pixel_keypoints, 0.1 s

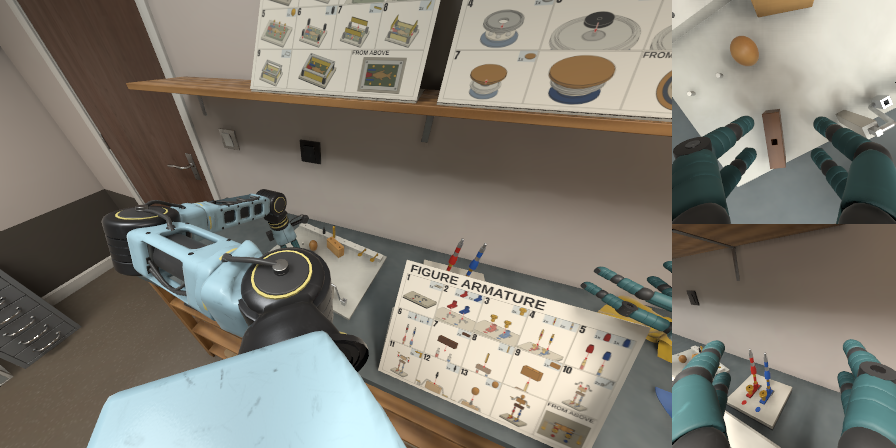R 514 94 388, -10 -55 83, 100 -6 8, 112, tips 19 -66 131, 19 66 131, -19 66 131, -19 -66 131. L -154 97 778, 13 71 69, 46 57 -68, 57, tips 18 36 131, 19 -37 131, -19 -37 131, -19 37 131. Base. Head 72 38. Camera 653, 0 -78 -62

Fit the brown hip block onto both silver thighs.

R883684501t500500500i500500500m500500500r500500500 L439512526454558520444535524t500501500i500500500m500500500r500500500
